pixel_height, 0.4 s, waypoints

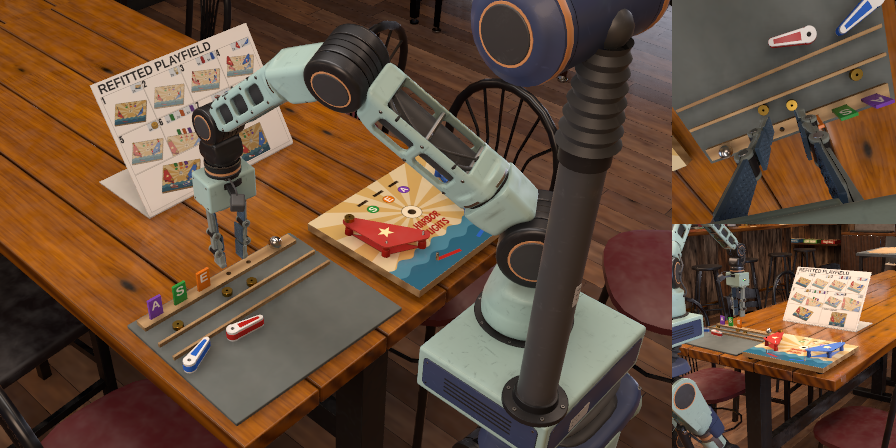R -194 1043 1267, 0 100 0, -79 0 -61, 33. Base. Camera 1154, 0 61 79, 100 0 0

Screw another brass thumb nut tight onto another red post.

R224258097500484500500 B500500500
